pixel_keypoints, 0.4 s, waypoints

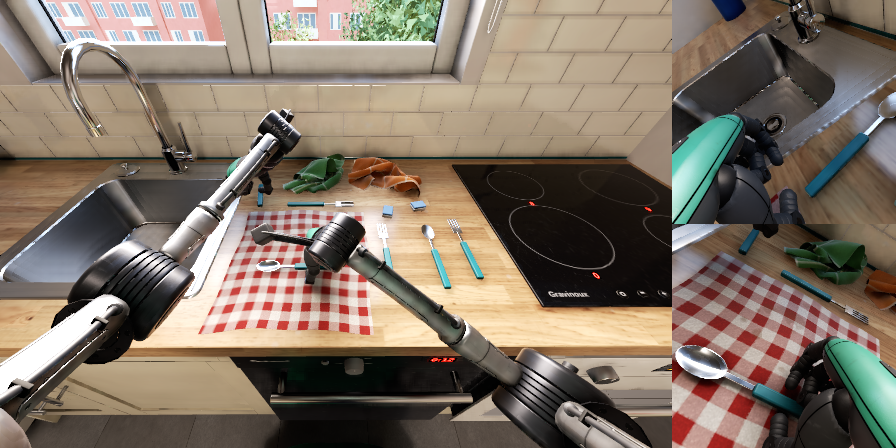R -55 94 542, -22 73 65, 0 -67 74, 14, tips 18 26 106, 17 68 107, 6 43 74, -10 40 66, -21 39 60. L -209 -79 649, -1 60 80, 99 12 -7, 14, tips 17 -26 106, 18 -67 107, 6 -43 74, -9 -41 66, -22 -39 60. Base. Head 0 39. Camera 590, 0 -73 -69

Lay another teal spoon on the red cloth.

R487489465477563470477543471t500500500i500500500m500500500r500500500l500500499 L404396500425454500410451500t500500500i500500500m500500500r500500500l500500500 E501500
